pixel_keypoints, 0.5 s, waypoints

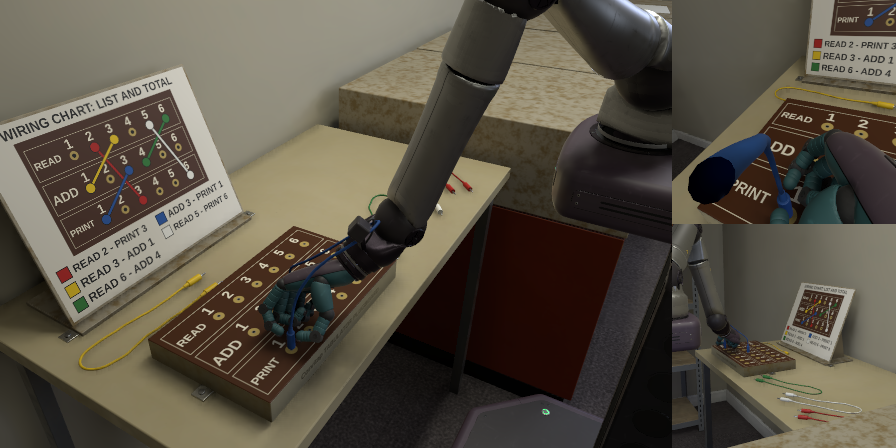R -68 169 780, -25 96 -14, -93 -20 32, 9, tips 18 30 107, 18 64 108, 6 43 74, -10 40 64, -22 39 57. Base. Camera 612, 0 -85 -52

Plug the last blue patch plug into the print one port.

R474555502459678503446672499t499505500i500492500m500500500r500500501l500500502 B500500500
